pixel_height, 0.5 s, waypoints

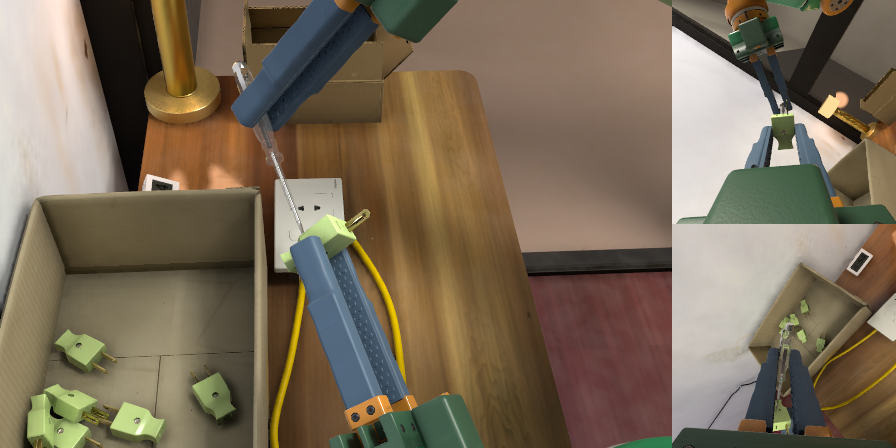R -41 342 396, -62 76 -16, 62 61 50, 12. L -2 381 302, -36 -31 88, 44 78 45, 25. Camera 642, 1 75 66, 100 -1 0

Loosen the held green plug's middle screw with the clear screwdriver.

R270099304500499499488 L322259262500500500475
